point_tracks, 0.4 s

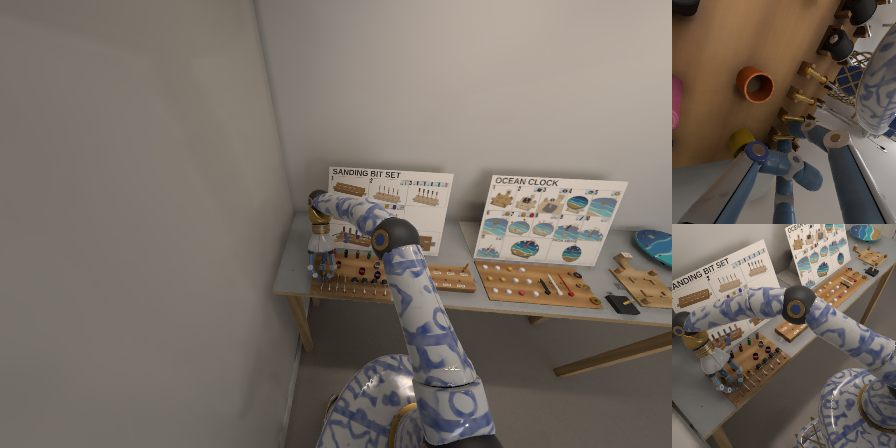R -42 174 759, 4 98 18, -16 19 -97, 22, tips 0 28 102, 13 8 147, -12 7 147. Base. Camera 1541, 0 -69 -72
0: (320.6, 240.0, 0.737)
1: (323.8, 271.8, 0.779)
2: (321.2, 276.9, 0.738)
3: (0.000, 0.028, 0.102)
4: (0.013, 0.008, 0.147)
5: (-0.012, 0.007, 0.147)
base: (0.000, 0.000, 0.000)

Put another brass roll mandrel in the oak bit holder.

0: (320.6, 240.0, 0.737)
1: (323.6, 272.3, 0.775)
2: (321.4, 276.4, 0.742)
4: (0.008, 0.005, 0.147)
5: (-0.007, 0.004, 0.147)
